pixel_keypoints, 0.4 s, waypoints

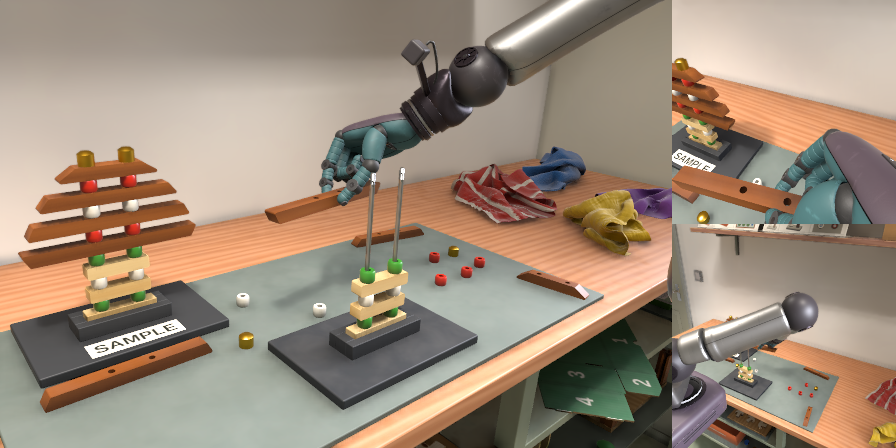R 0 -42 755, -44 89 -15, -74 -26 62, 5, tips 15 32 124, 15 61 125, 7 45 63, -10 42 57, -22 41 51. Base. Camera 394, 4 -94 -33

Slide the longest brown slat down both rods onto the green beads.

R583257388543383392531379392t502518494i503483493m500500500r500500500l500500499 B500500500
